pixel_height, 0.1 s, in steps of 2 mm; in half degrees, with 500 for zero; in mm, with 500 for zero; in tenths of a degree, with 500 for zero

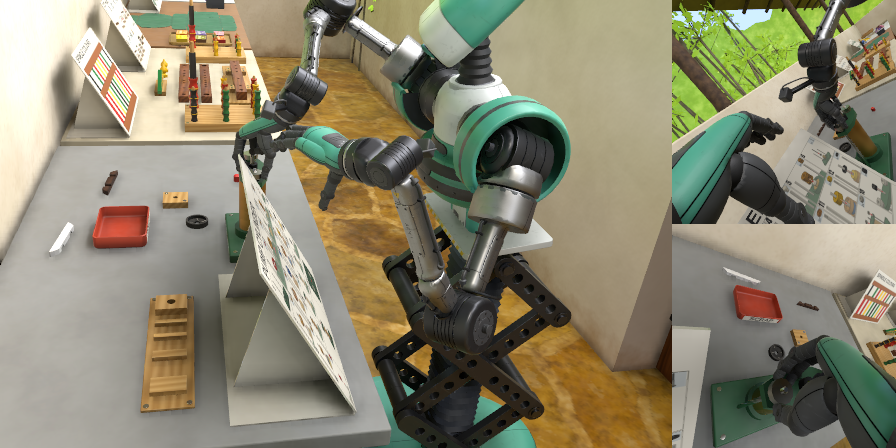R -131 528 1226, 1 100 -1, -89 1 46, 22, tips 9 28 123, 24 65 125, 6 66 125, -10 40 62, -21 40 55. L -20 419 981, -40 80 45, 53 60 -59, 96, tips 15 12 123, 21 -106 124, 4 -106 125, -13 -107 122, -28 -104 102. Base. Camera 1536, 3 46 89, 100 -7 0

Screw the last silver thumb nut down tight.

R254171504500502500486t512514497i498495499m500494498r500500497l500500499 L306172559 B500500500
